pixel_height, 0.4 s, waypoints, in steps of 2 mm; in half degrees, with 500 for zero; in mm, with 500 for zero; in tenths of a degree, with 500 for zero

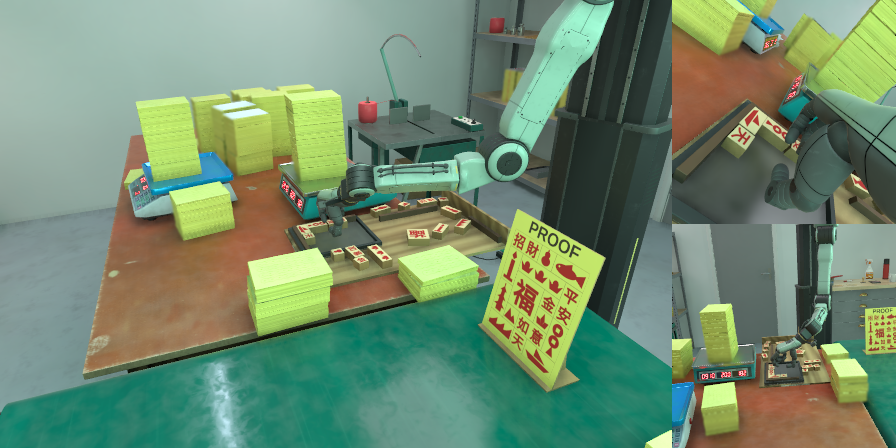R -45 611 1222, -10 97 20, -40 -22 89, 20, tips 22 29 129, 23 83 131, 8 52 89, -13 49 80. Base. Camera 1439, -2 44 90, 100 4 0

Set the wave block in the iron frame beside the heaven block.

R380220413491474494501t500500500i500500500m500500500r500500499 B500500500
